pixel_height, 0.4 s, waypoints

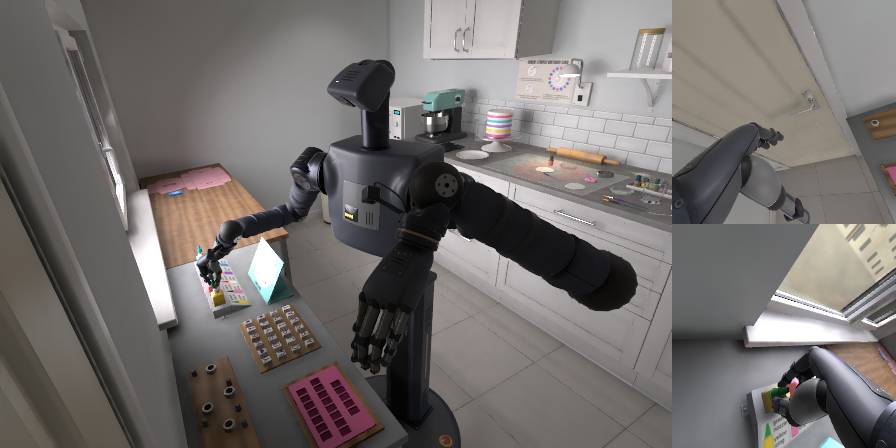R -474 709 1072, 0 100 0, -96 0 27, 5, tips 15 31 124, 16 58 126, 7 45 63, -10 43 56, -22 41 51. L 44 386 424, 0 100 0, 67 0 74, 96, tips 15 12 123, 21 -106 124, 4 -106 125, -13 -107 122, -28 -104 102. Base. Camera 860, -3 44 90, 100 7 0

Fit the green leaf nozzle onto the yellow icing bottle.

R212275148500526499495t501510497i501490496m500500500r500500500l500500500 L384332474 B500500500
